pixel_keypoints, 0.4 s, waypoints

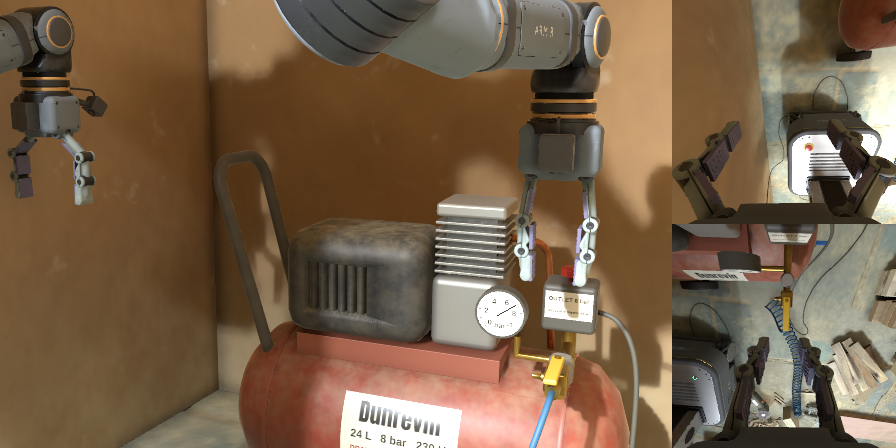R 227 42 772, 0 98 19, 92 7 -38, 40. L -395 -32 1038, 0 98 19, 88 9 -47, 106. Camera 677, 0 -98 -19

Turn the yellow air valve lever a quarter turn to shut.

R719451510685615510743624510 L216384509
